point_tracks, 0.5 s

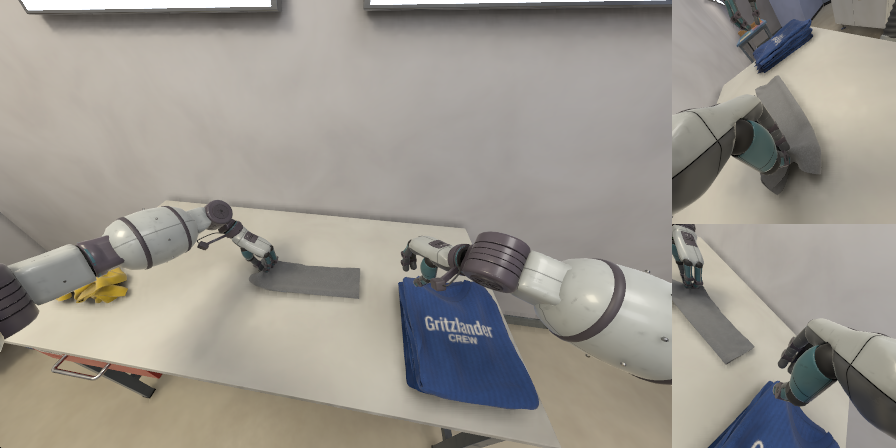R 217 137 625, -4 68 74, -28 -72 64, 27, tips 21 34 153, 30 82 155, 6 82 155. L -267 162 829, 2 76 65, -99 -6 10, 0, tips 18 -46 153, 25 -67 154, 6 -66 154. Base. Head 8 40. Camera 1508, 0 -77 -64
0: (427.5, 246.2, 0.536)
1: (417.1, 279.5, 0.609)
2: (408.6, 264.9, 0.640)
3: (0.021, 0.034, 0.153)
4: (0.030, 0.082, 0.155)
5: (0.006, 0.082, 0.155)
10: (254.5, 244.0, 0.751)
11: (260.2, 266.5, 0.830)
12: (265.4, 267.0, 0.828)
13: (0.018, -0.046, 0.153)
14: (0.025, -0.067, 0.154)
15: (0.006, -0.066, 0.154)
base: (0.000, 0.000, 0.000)
head: (0.138, 0.698)

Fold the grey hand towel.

0: (427.5, 246.4, 0.537)
1: (417.1, 279.6, 0.610)
2: (408.6, 265.1, 0.640)
3: (0.021, 0.034, 0.154)
10: (259.7, 236.9, 0.726)
11: (264.4, 260.7, 0.805)
12: (269.8, 261.2, 0.803)
13: (0.026, -0.083, 0.137)
14: (0.029, -0.045, 0.144)
15: (0.007, -0.054, 0.148)
